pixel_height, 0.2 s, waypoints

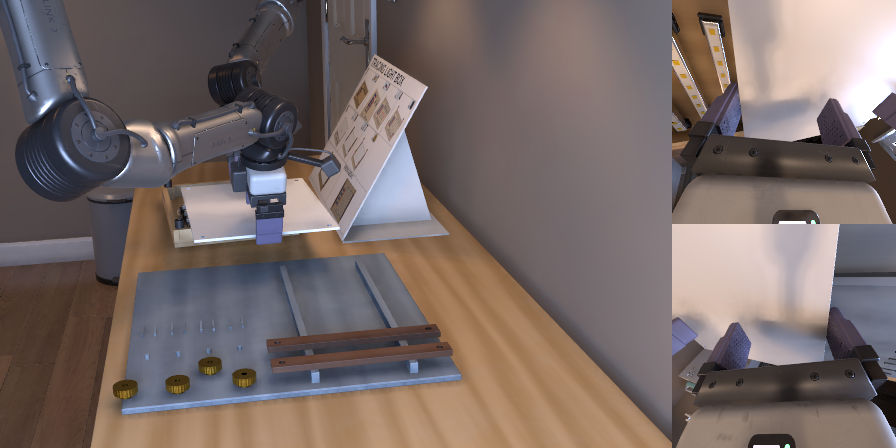R -122 418 1330, -8 94 32, 21 33 -92, 94. L -171 419 1537, 7 94 -32, 21 -33 -92, 94. Base. Camera 521, -1 31 95, 100 3 0

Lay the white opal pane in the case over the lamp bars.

R253204105501499500500 L236172105499500500500 B500500500
